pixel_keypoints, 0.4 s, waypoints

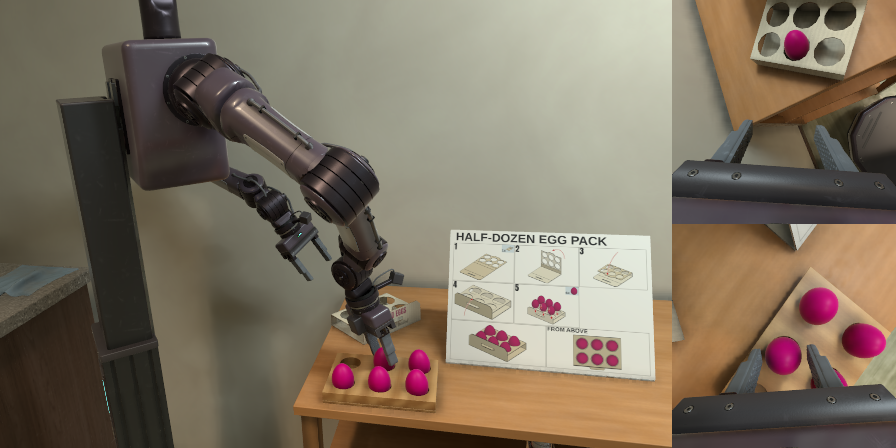R 102 278 1164, 33 90 30, 47 12 -88, 54. L -49 115 1475, 57 78 25, -58 60 -55, 74. Base. Camera 677, -5 -95 -31

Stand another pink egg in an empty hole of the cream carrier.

R529621500538685497555699503 L455510500 B500500500
